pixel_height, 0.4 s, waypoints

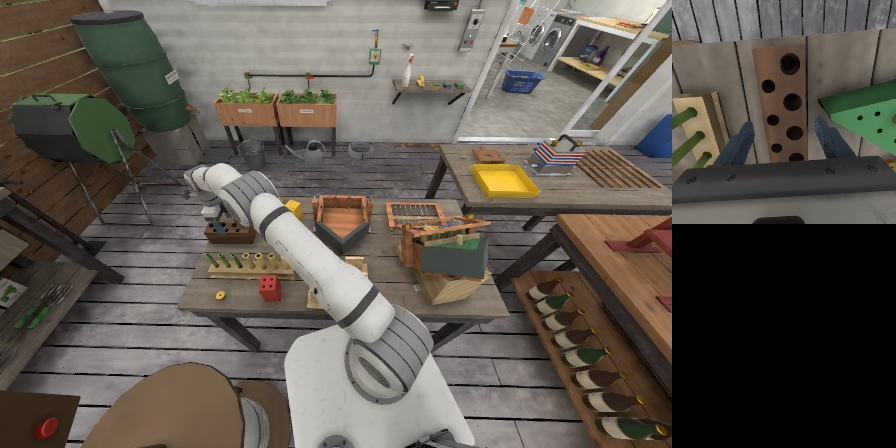R -443 683 583, 0 100 0, 1 0 100, 74. Base. Head -17 50. Camera 789, 0 76 65, 100 0 0

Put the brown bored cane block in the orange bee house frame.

R228228068 B500500500
